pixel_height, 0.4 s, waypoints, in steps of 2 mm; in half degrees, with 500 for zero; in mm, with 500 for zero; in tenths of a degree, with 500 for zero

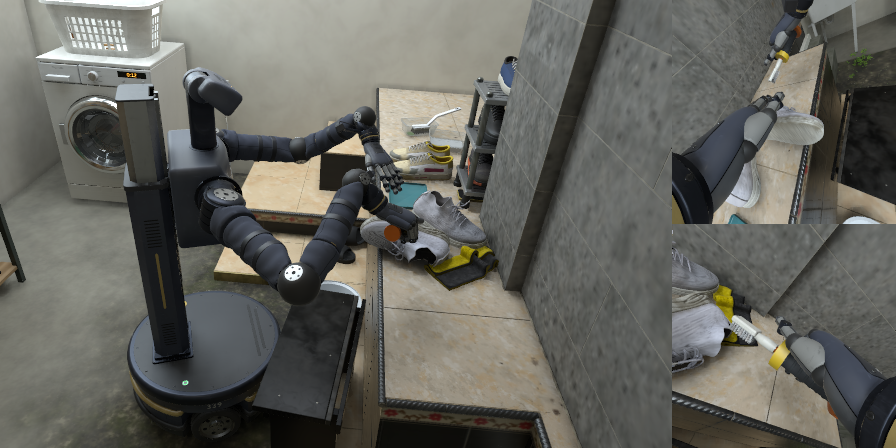R 225 737 1104, 19 98 -4, 97 -19 -13, 0, tips 65 96 78, 21 42 88, 5 38 83, -11 38 76, -29 41 67. L 155 722 1401, -4 99 -15, -51 11 85, 30, tips 55 -104 74, 27 -143 97, 4 -154 102, -18 -145 98, -40 -123 85. Base. Camera 1564, 3 53 85, 100 -6 0

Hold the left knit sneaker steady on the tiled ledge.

R414238403513495506500t499498502i500499494m500500495r500499496l500500499 L378206389510507496501t500500500i500501501m500500500r500500500l500500500 B500500500
